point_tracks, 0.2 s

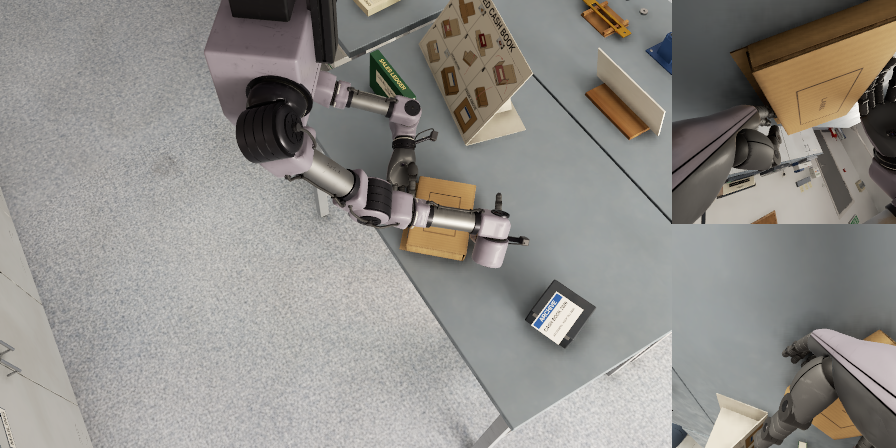R 424 -35 1703, 21 -81 54, 5 56 82, 96, tips 15 -13 123, 26 105 124, 5 106 125, -16 106 121, -39 101 104. L 205 -80 1705, 9 65 -75, 15 -75 -64, 37, tips 25 -83 93, 29 -133 108, 5 -137 117, -19 -136 106, -44 -122 85. Base. Camera 1581, -5 -47 -88
0: (490.9, 247.3, 1.638)
1: (497.6, 196.8, 1.655)
2: (491.0, 222.1, 1.751)
3: (0.015, -0.013, 0.123)
4: (0.026, 0.105, 0.124)
5: (0.005, 0.106, 0.125)
6: (-0.016, 0.106, 0.121)
7: (-0.039, 0.101, 0.104)
10: (404.3, 166.5, 1.795)
11: (414.4, 184.4, 1.686)
12: (409.5, 201.2, 1.723)
13: (0.025, -0.083, 0.093)
14: (0.029, -0.133, 0.108)
15: (0.005, -0.137, 0.117)
16: (-0.019, -0.136, 0.106)
17: (-0.044, -0.122, 0.085)
base: (0.000, 0.000, 0.000)

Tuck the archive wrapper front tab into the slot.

0: (488.2, 247.2, 1.642)
1: (496.0, 196.9, 1.659)
2: (488.2, 221.8, 1.755)
4: (0.026, 0.106, 0.124)
5: (0.005, 0.107, 0.125)
6: (-0.016, 0.107, 0.122)
7: (-0.039, 0.103, 0.102)
10: (406.3, 168.2, 1.799)
11: (415.9, 185.4, 1.689)
12: (411.8, 202.9, 1.727)
13: (0.026, -0.082, 0.094)
14: (0.030, -0.135, 0.105)
15: (0.005, -0.138, 0.117)
17: (-0.045, -0.122, 0.085)
